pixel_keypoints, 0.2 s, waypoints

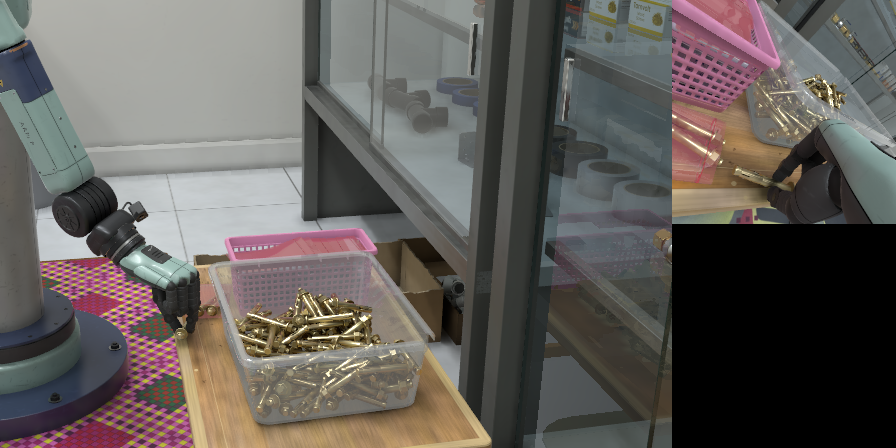R -233 156 1512, 18 96 23, 94 -10 -33, 0, tips 16 34 124, 18 53 126, 6 45 63, -10 42 56, -22 42 51. Camera 706, 2 -94 -35

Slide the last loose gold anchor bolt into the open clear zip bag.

R332541502346652502357651502t501519494i502481492m500500500r500499500l500500500
